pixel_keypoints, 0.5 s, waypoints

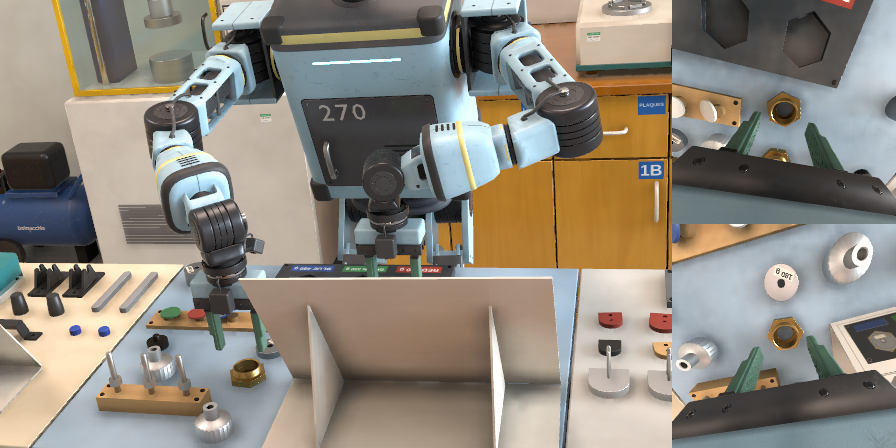R -154 190 1581, 13 90 42, 96 -1 -29, 61. L 103 109 1687, 12 90 41, 96 0 -28, 62. Base. Camera 862, -12 -91 -41

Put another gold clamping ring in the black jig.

R391577500 L555533510
